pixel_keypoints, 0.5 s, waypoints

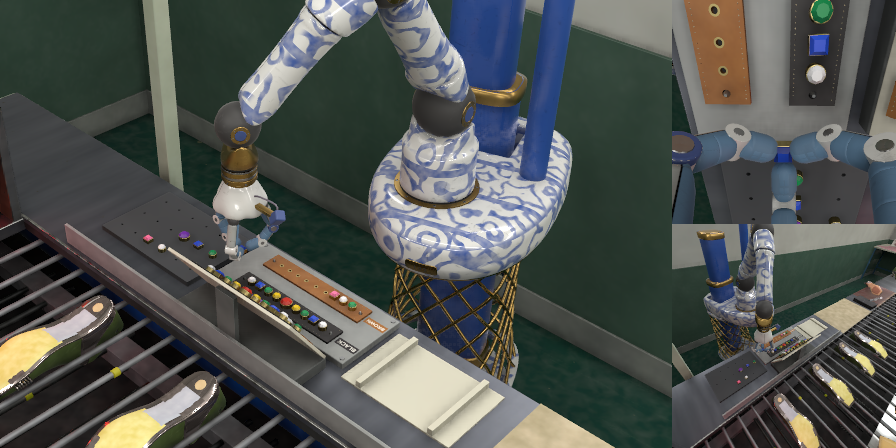R -163 45 1721, -3 81 59, -95 15 -26, 11, tips 0 -14 133, 11 7 133, -11 7 132. Base. Camera 1068, 2 -82 -57

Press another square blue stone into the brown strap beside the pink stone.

R468482475474567474463571476t500510493i487490489m512493491
